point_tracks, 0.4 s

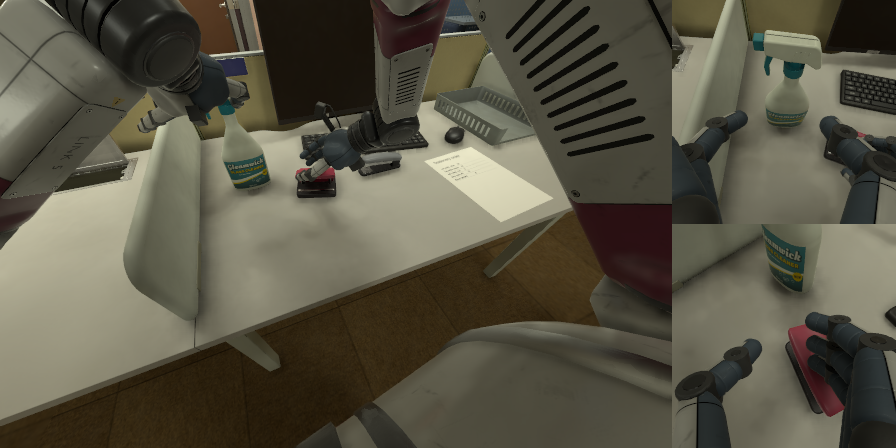R -70 -134 540, -75 23 62, 29 -73 62, 41, tips 0 -30 145, 23 28 147, 0 28 147, -23 30 148. L -218 -205 386, -27 -21 94, 94 -25 22, 68, tips 0 43 145, 23 -103 129, 0 -42 146, -23 -103 129. Camera 428, 0 -65 -76
0: (344.7, 145.0, 0.466)
1: (301.2, 174.8, 0.521)
2: (310.5, 160.3, 0.559)
3: (0.000, -0.030, 0.145)
4: (0.023, 0.028, 0.147)
5: (0.000, 0.028, 0.147)
6: (-0.023, 0.030, 0.148)
10: (182.5, 75.2, 0.273)
11: (234.6, 100.6, 0.395)
12: (180.4, 107.7, 0.376)
13: (0.000, 0.043, 0.145)
14: (0.023, -0.103, 0.129)
15: (0.000, -0.042, 0.146)
16: (-0.023, -0.103, 0.129)

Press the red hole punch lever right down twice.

0: (344.1, 159.4, 0.492)
1: (302.8, 186.3, 0.547)
2: (311.6, 171.8, 0.585)
3: (0.000, -0.031, 0.145)
6: (-0.023, 0.029, 0.147)
10: (183.0, 76.5, 0.275)
11: (234.7, 101.5, 0.397)
12: (181.0, 108.6, 0.378)
13: (0.000, 0.043, 0.144)
